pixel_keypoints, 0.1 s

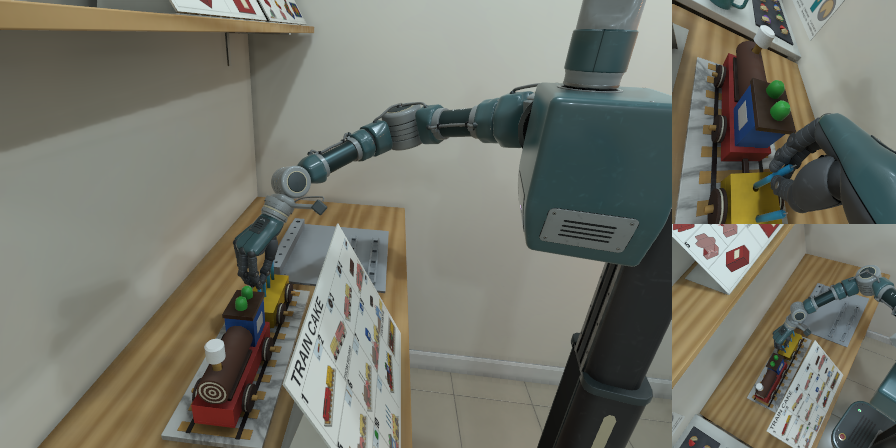R -164 120 864, -7 93 37, -62 25 -75, 0, tips 14 40 124, 24 55 125, 7 55 125, -10 41 61, -21 40 56. Base. Camera 615, 3 -90 -43

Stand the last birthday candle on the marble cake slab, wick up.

R424505502426580501419585501t500502499i500499500m500499500r500500500l500500500 B500500500
